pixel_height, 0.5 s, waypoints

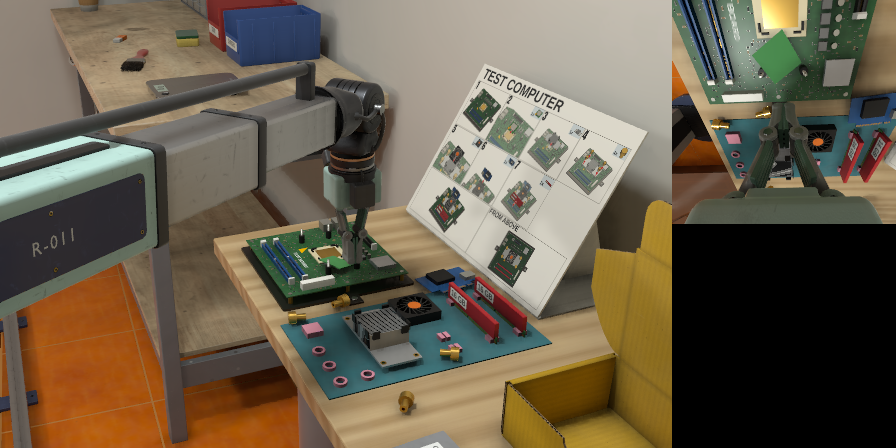R 21 560 1117, 0 100 0, 93 0 37, 0. Base. Camera 628, 0 42 91, 100 1 0

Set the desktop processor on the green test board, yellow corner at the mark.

R344250070518455481540 B500500500
